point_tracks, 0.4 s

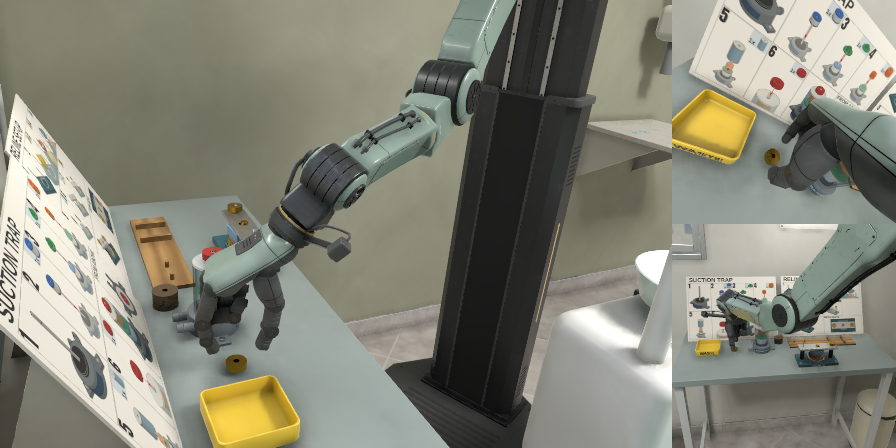R -136 160 785, -8 92 39, -97 2 -25, 30, tips 20 22 149, 20 89 150, 8 52 89, -13 48 80. Base. Camera 1325, 7 -92 -38
0: (237.5, 261.8, 0.738)
1: (254.5, 338.2, 0.791)
2: (218.1, 340.8, 0.779)
3: (0.020, 0.022, 0.149)
4: (0.020, 0.089, 0.150)
5: (0.008, 0.052, 0.089)
6: (-0.013, 0.048, 0.080)
base: (0.000, 0.000, 0.000)

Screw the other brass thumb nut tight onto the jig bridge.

0: (237.0, 277.5, 0.745)
1: (250.4, 352.6, 0.796)
2: (221.5, 354.6, 0.787)
3: (0.020, 0.027, 0.148)
4: (0.020, 0.084, 0.150)
5: (0.008, 0.053, 0.089)
6: (-0.013, 0.048, 0.079)
